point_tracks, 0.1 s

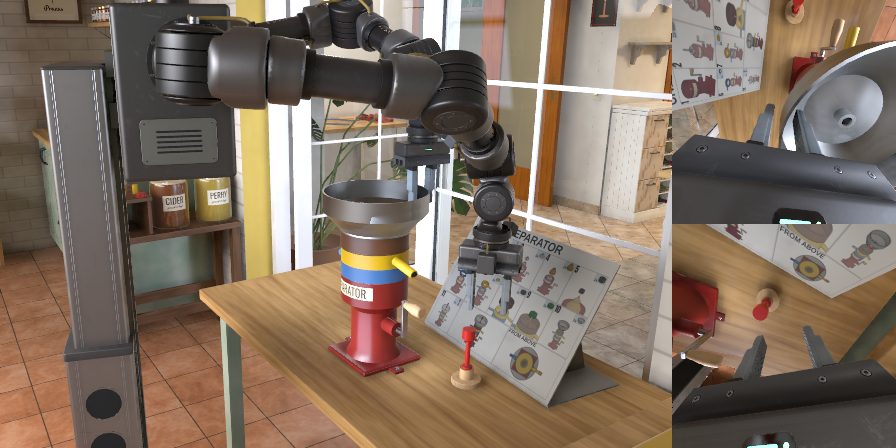R 288 155 1247, 0 96 27, 91 11 -39, 52. L 180 -56 1395, 0 96 27, -90 11 -41, 28. Base. Camera 678, 0 -96 -28
0: (490.2, 244.1, 1.214)
1: (467.5, 301.3, 1.261)
2: (505.5, 307.2, 1.233)
10: (421.6, 140.4, 1.362)
11: (409.8, 197.7, 1.385)
12: (428.8, 195.5, 1.405)
base: (0.000, 0.000, 0.000)

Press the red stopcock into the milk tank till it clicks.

0: (481.7, 244.1, 1.234)
1: (459.7, 300.4, 1.280)
2: (496.9, 306.2, 1.252)
10: (421.6, 127.4, 1.356)
11: (409.8, 185.1, 1.379)
12: (428.8, 183.1, 1.399)
